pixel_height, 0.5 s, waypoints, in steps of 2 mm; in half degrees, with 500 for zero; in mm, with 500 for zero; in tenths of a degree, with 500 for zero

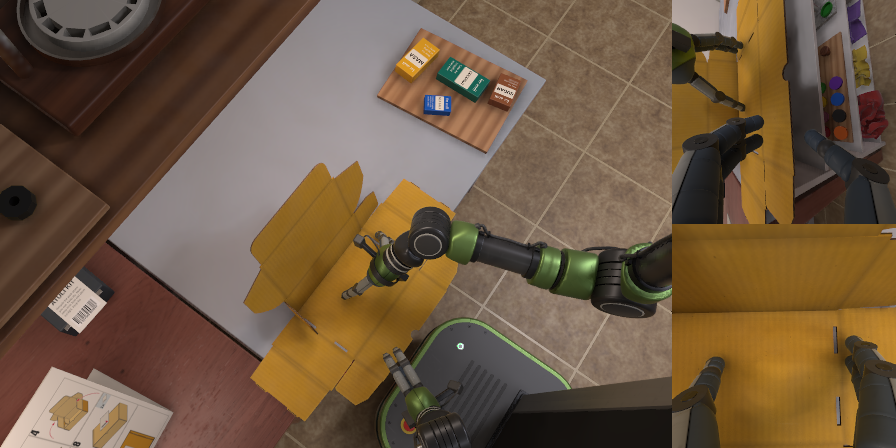R 67 1226 312, -30 93 23, 54 -3 84, 126, tips 0 -75 145, 12 74 147, -12 75 146. L 129 1230 105, -36 55 76, 35 83 -44, 44, tips 0 31 145, 12 -30 147, -12 -30 147. Base. Camera 1994, 0 95 31, 100 0 0

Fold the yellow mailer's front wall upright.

R365266380500500500500t500501500i500500500m500494502 L383360388500500500500t500500500i500500500m500500500 B500500500
